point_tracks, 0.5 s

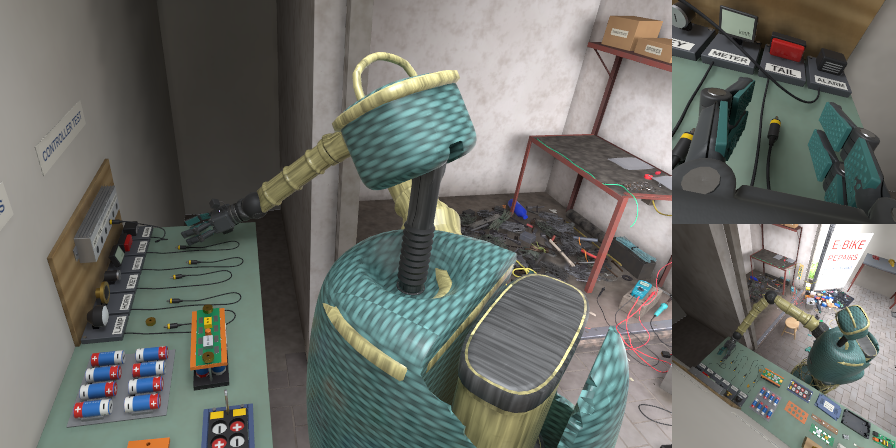R -473 24 1560, -93 36 10, -10 -50 86, 65. Base. Camera 896, 4 -86 -50
0: (223.4, 217.0, 1.548)
1: (188.0, 237.1, 1.524)
2: (192.1, 223.7, 1.597)
base: (0.000, 0.000, 0.000)

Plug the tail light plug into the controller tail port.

0: (222.9, 217.8, 1.548)
1: (187.5, 237.9, 1.524)
2: (191.8, 224.5, 1.597)
